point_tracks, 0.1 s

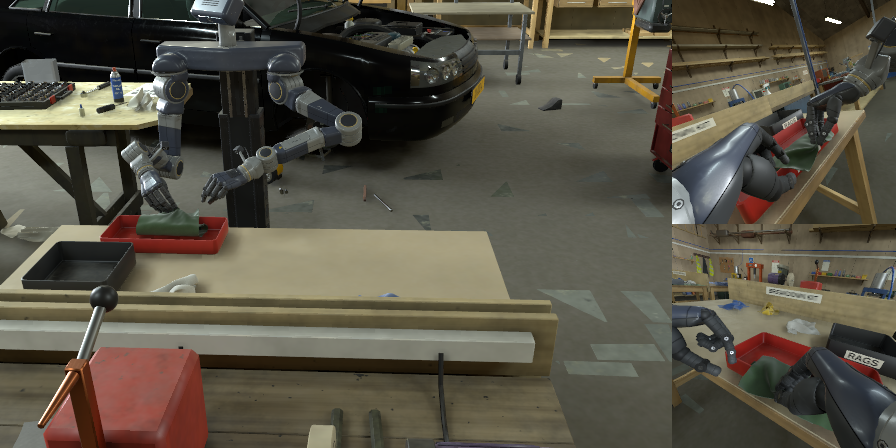R -530 -61 2144, 57 79 22, 12 19 -97, 0, tips 14 41 125, 19 54 127, 4 51 125, -13 47 122, -28 49 110. L -418 -80 2146, -59 78 21, 50 15 85, 5, tips 15 -32 124, 15 -62 125, 7 -43 74, -10 -40 66, -22 -39 60. Base. Camera 1744, -1 -90 -43
0: (148.7, 174.5, 2.118)
1: (172.6, 203.6, 2.154)
2: (171.9, 204.6, 2.135)
3: (0.014, 0.041, 0.125)
4: (0.019, 0.054, 0.127)
5: (0.004, 0.051, 0.125)
6: (-0.013, 0.047, 0.122)
7: (-0.028, 0.049, 0.110)
10: (227.3, 169.2, 2.120)
11: (209.4, 199.2, 2.156)
12: (204.2, 197.8, 2.135)
13: (0.015, -0.032, 0.124)
14: (0.015, -0.062, 0.125)
15: (0.007, -0.043, 0.074)
16: (-0.010, -0.040, 0.066)
17: (-0.022, -0.039, 0.060)
base: (0.000, 0.000, 0.000)

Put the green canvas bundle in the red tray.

0: (148.7, 174.4, 2.118)
1: (172.6, 203.6, 2.154)
2: (171.8, 204.6, 2.135)
3: (0.017, 0.067, 0.114)
4: (0.019, 0.036, 0.119)
5: (0.004, 0.045, 0.123)
6: (-0.013, 0.048, 0.122)
10: (227.3, 167.9, 2.109)
11: (211.0, 198.7, 2.148)
12: (205.0, 196.9, 2.128)
14: (0.015, -0.061, 0.125)
17: (-0.021, -0.039, 0.060)
